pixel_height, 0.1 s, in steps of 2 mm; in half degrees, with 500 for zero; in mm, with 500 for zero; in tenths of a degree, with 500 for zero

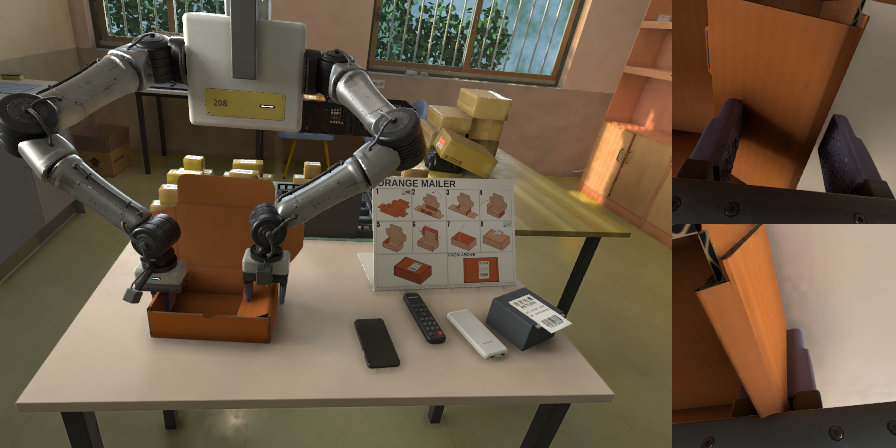R -329 608 733, 0 100 0, -100 0 -2, 9. L -105 566 739, 0 100 0, 100 0 2, 61. Base. Camera 1436, 4 45 89, 100 -9 0

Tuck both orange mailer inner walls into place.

R165304412500500500491 L268301424500500500463 B500500500
